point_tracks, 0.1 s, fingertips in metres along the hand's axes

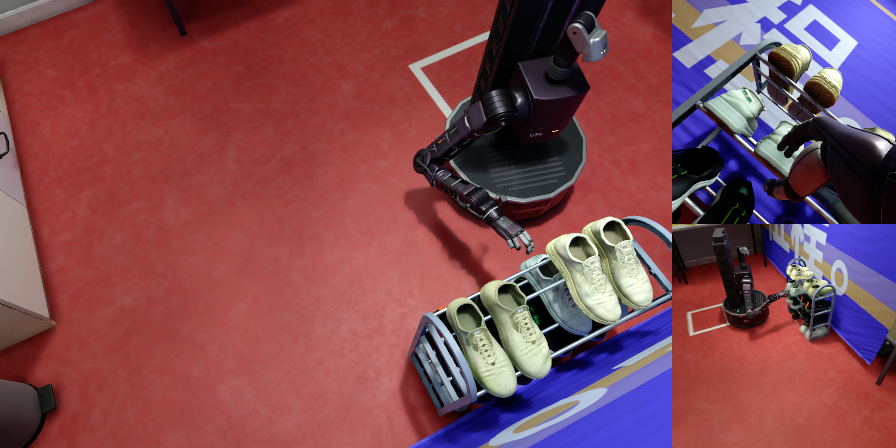R 566 75 1428, 49 83 25, 29 11 -95, 37, tips 13 15 104, 20 64 105, 5 64 105, -8 34 56, -18 33 50. Base. Camera 1743, -7 -42 -90
0: (506.4, 214.4, 1.397)
1: (516.1, 246.1, 1.455)
2: (528.6, 249.2, 1.401)
3 thumb: (0.013, 0.015, 0.104)
4 index: (0.020, 0.064, 0.105)
5 middle: (0.005, 0.064, 0.105)
6 ring: (-0.008, 0.034, 0.056)
7 little: (-0.018, 0.033, 0.050)
base: (0.000, 0.000, 0.000)

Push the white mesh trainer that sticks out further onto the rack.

0: (507.4, 216.3, 1.395)
1: (517.1, 248.0, 1.452)
2: (529.7, 251.2, 1.398)
3 thumb: (0.013, 0.015, 0.105)
7 little: (-0.018, 0.033, 0.049)
